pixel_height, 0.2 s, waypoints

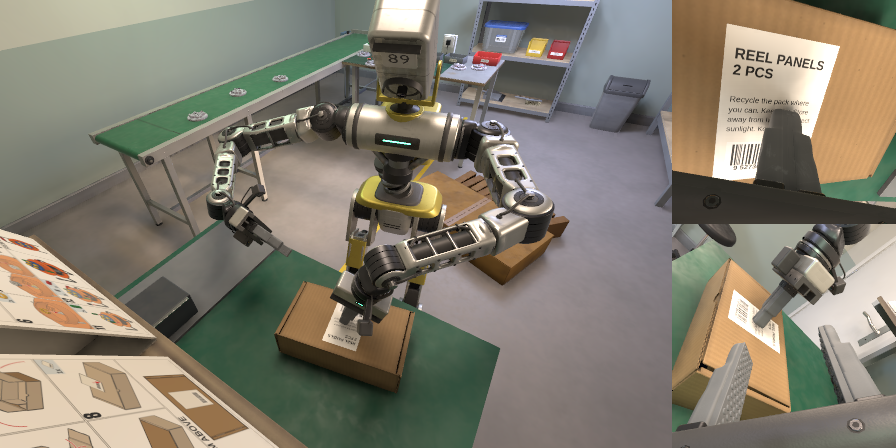R -140 536 534, 80 16 -58, -16 -87 -47, 52. L 5 634 408, -33 94 11, -88 -35 33, 0. Base. Camera 730, -2 66 75, 100 3 0

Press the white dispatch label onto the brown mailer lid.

R268237208500500500508 L345318092500500499501 B500500500
